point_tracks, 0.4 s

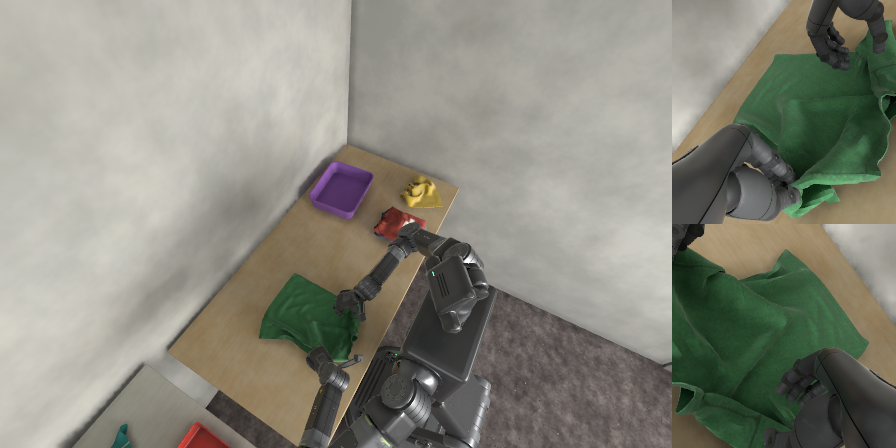R 50 356 1395, 20 61 77, -97 1 24, 36, tips 15 21 124, 21 72 125, 4 72 125, -13 73 122, -28 75 109. L -44 502 1262, 0 60 80, 50 69 -52, 0, tips 16 -38 126, 22 -52 126, 6 -51 127, -13 -47 122, -27 -49 109. Base. Camera 1383, 0 -60 -80
0: (342.0, 298.7, 1.303)
1: (354.3, 312.4, 1.388)
2: (340.5, 311.7, 1.402)
3: (0.015, 0.021, 0.124)
4: (0.021, 0.072, 0.125)
5: (0.004, 0.072, 0.125)
6: (-0.013, 0.073, 0.122)
7: (-0.028, 0.075, 0.109)
10: (321.8, 351.8, 1.166)
11: (324.0, 364.3, 1.257)
12: (321.4, 359.3, 1.267)
13: (0.016, -0.038, 0.126)
14: (0.022, -0.052, 0.126)
15: (0.006, -0.051, 0.127)
16: (-0.013, -0.047, 0.122)
17: (-0.027, -0.049, 0.109)
base: (0.000, 0.000, 0.000)

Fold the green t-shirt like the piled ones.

0: (344.3, 301.5, 1.300)
1: (355.6, 315.2, 1.387)
2: (341.9, 314.3, 1.399)
10: (321.7, 351.8, 1.166)
11: (324.0, 364.3, 1.257)
12: (321.3, 359.4, 1.267)
13: (0.019, -0.075, 0.107)
14: (0.019, -0.031, 0.116)
15: (0.005, -0.039, 0.120)
16: (-0.013, -0.048, 0.122)
